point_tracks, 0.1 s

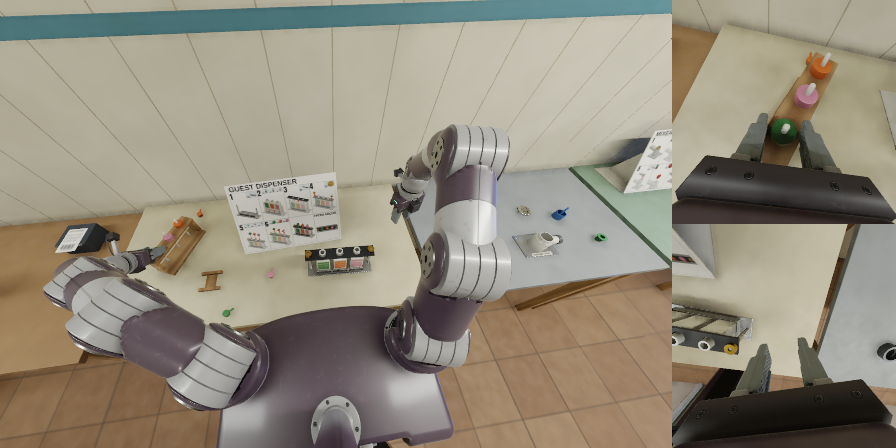R 229 -26 797, 0 57 82, 89 -37 26, 38. L -682 99 841, -9 -18 98, 99 -11 7, 44. Base. Camera 1709, 0 -57 -82
0: (408.4, 192.8, 0.698)
1: (392.5, 218.7, 0.789)
2: (405.9, 212.8, 0.804)
10: (127.3, 260.4, 0.724)
11: (162.5, 248.4, 0.843)
12: (144.5, 250.4, 0.839)
base: (0.000, 0.000, 0.000)

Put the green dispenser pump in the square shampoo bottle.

0: (408.4, 192.8, 0.698)
1: (392.5, 218.7, 0.789)
2: (405.9, 212.7, 0.804)
10: (127.5, 260.4, 0.724)
11: (156.5, 249.2, 0.842)
12: (150.9, 249.8, 0.841)
